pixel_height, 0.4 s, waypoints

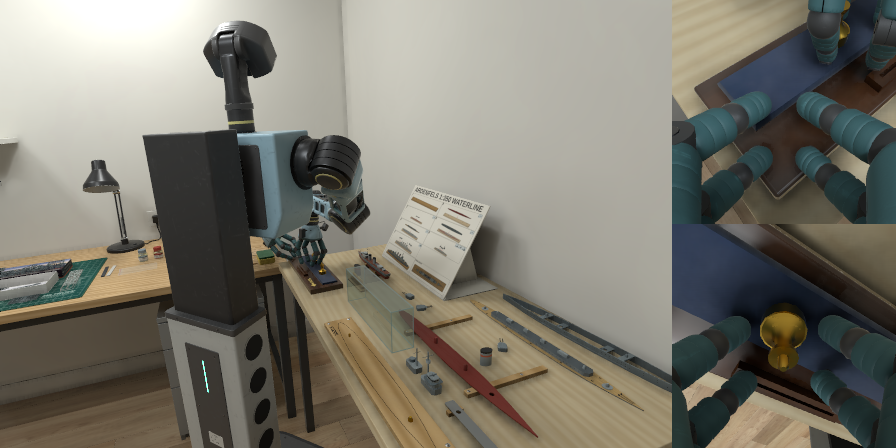R -122 495 1325, -8 99 -9, 78 0 -62, 37, tips 19 -26 131, 19 27 131, -19 25 131, -19 -25 131. L -193 491 1415, 77 57 -29, -35 0 -94, 13, tips 19 15 131, 19 -15 131, -19 -15 131, -19 15 131. Base. Camera 537, -2 27 96, 100 6 0

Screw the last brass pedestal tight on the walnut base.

R314259043500378500498t500501500i500499500m500500500r500499500 L292252041500501501499t500500500i500500500m500500500r500497499
